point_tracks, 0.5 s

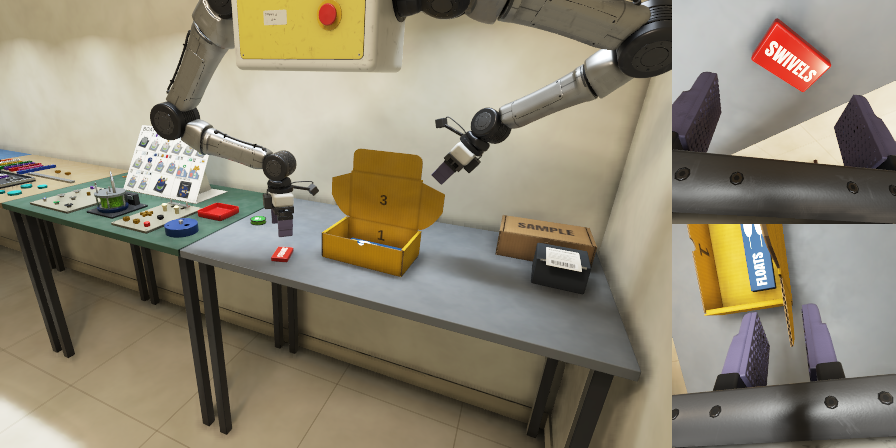R 285 -132 1039, -55 62 56, 47 -32 82, 30. L -155 4 1097, -2 93 37, 32 35 -88, 94. Base. Camera 503, 2 -93 -37
0: (473.8, 141.1, 0.972)
1: (438.1, 176.0, 1.018)
2: (442.7, 172.0, 1.059)
10: (279.4, 183.6, 1.053)
11: (284.8, 231.8, 1.047)
12: (277.1, 217.5, 1.147)
base: (0.000, 0.000, 0.000)

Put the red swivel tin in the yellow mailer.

0: (473.6, 141.1, 0.972)
1: (437.9, 176.1, 1.019)
2: (442.4, 172.0, 1.060)
10: (272.0, 186.6, 1.050)
11: (267.9, 235.2, 1.042)
12: (279.3, 220.1, 1.147)
